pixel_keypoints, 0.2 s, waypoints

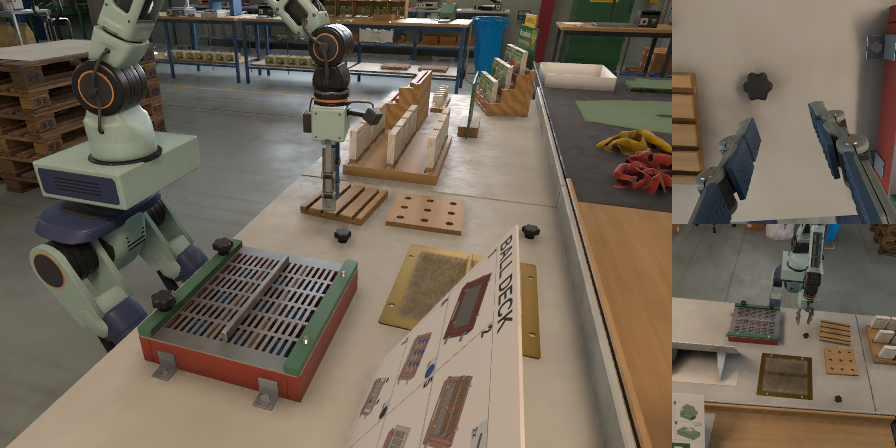R -10 -59 932, -1 89 46, -13 45 -88, 48. Base. Camera 500, 0 -89 -46

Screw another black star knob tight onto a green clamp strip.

R503376530501450528506470530
